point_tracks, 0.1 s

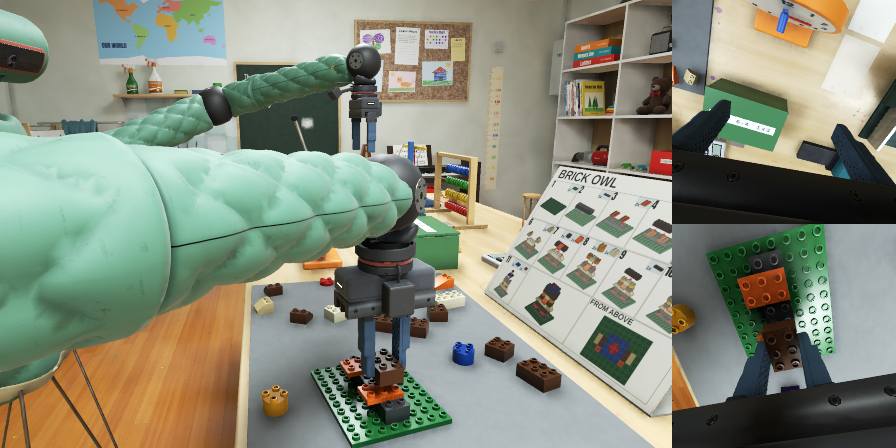R 58 168 556, 1 98 22, 94 -8 33, 30. L 71 -202 1188, 1 98 22, -26 -21 94, 110. Camera 358, -1 -98 -22
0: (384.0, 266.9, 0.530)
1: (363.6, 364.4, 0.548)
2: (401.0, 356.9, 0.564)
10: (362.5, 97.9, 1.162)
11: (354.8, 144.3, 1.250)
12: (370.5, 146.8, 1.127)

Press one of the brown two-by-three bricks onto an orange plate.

0: (384.3, 271.5, 0.531)
1: (367.6, 367.9, 0.551)
2: (397.7, 361.8, 0.564)
10: (362.4, 97.9, 1.162)
11: (354.8, 144.4, 1.250)
12: (370.5, 146.8, 1.127)
